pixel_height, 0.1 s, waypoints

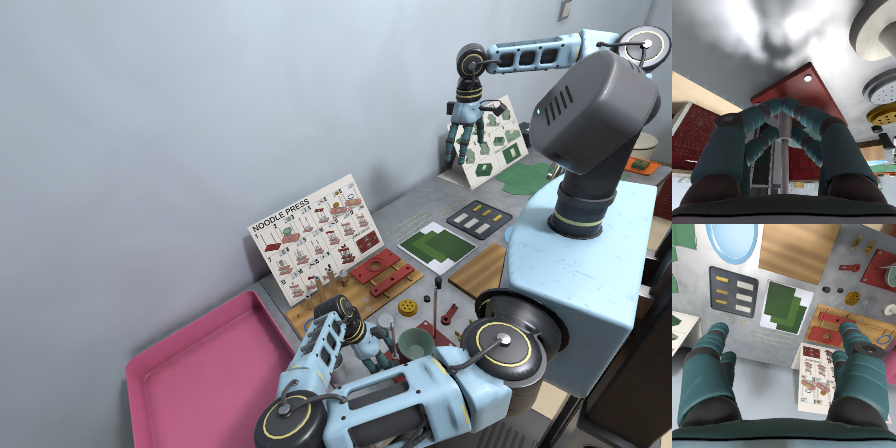R 285 428 817, 0 100 0, -64 0 -77, 112, tips 19 -66 131, 19 66 131, -19 66 131, -19 -66 131. L -5 764 417, 45 89 -3, 5 1 100, 0, tips 19 5 130, 19 -8 131, -19 -13 131, -19 16 131. Base. Camera 832, -11 61 79, 98 17 0

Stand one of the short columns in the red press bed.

R464147405 L386359060501500501500t500497499i500504499m500506497r500495498 B500500500
